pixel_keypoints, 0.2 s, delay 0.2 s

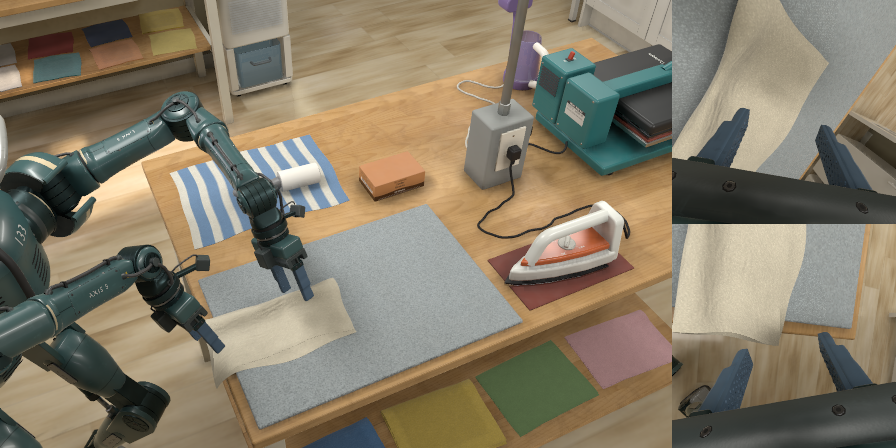R -241 214 1273, 45 71 55, 64 18 -75, 68. L -80 130 1358, 32 86 39, 62 12 -77, 69. Camera 1129, -2 -72 -69

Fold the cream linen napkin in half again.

R323622496353674494385674498 L395517501441588506408589500
